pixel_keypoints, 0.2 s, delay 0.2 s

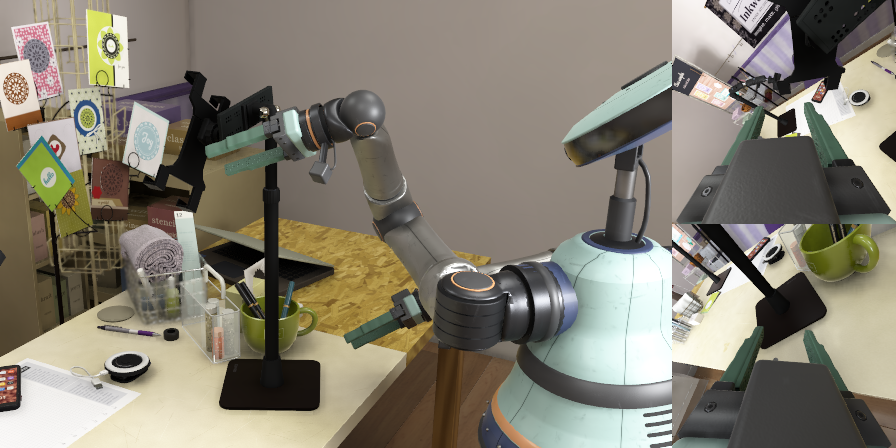R 35 220 1549, -89 45 7, 23 30 93, 56. L -173 -99 1256, -93 28 23, 33 36 87, 55. Camera 805, 2 -94 -33

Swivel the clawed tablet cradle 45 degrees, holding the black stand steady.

done
